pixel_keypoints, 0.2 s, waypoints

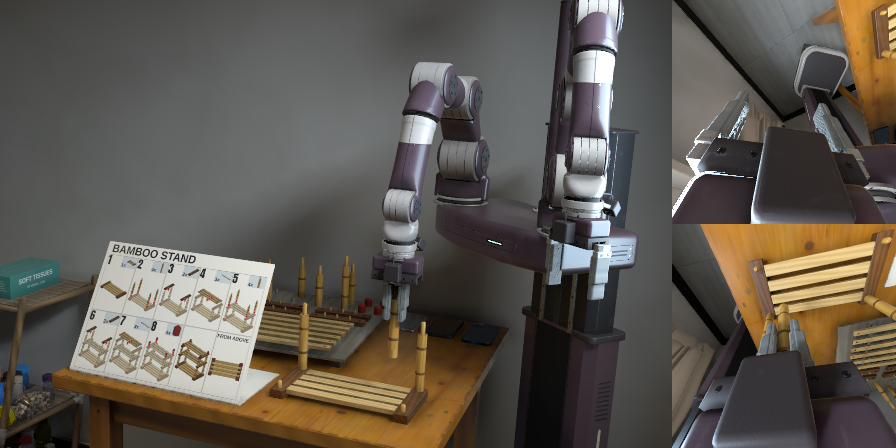R 120 183 1682, -4 98 21, -93 -12 34, 19. L 415 106 1441, -5 98 18, -45 -19 87, 94. Base. Camera 695, 5 -98 -19

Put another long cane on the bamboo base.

R569561470570649473560648467 L742488500713577500759602500 B500500500
